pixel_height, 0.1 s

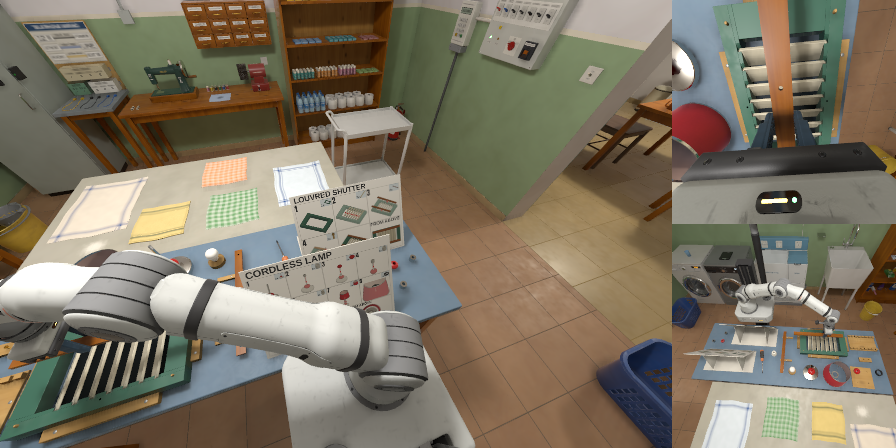R -616 602 148, 1 100 1, 30 1 -95, 27. Base. Camera 772, 0 75 66, 100 0 0

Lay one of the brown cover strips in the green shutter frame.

R061369149500500500473 B500500500
